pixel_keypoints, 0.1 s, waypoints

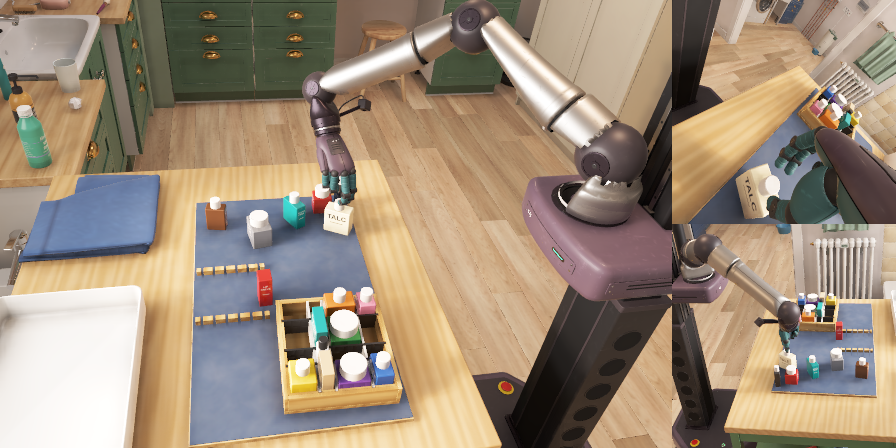R 10 -70 1296, -6 78 62, 39 59 -70, 32, tips 14 23 124, 24 71 126, 6 71 126, -10 40 66, -22 40 59. Base. Camera 872, 6 -78 -63

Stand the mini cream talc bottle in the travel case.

R507396508499453508508471508t500500500i500500500m500500500r500499499l500500500 B501500500
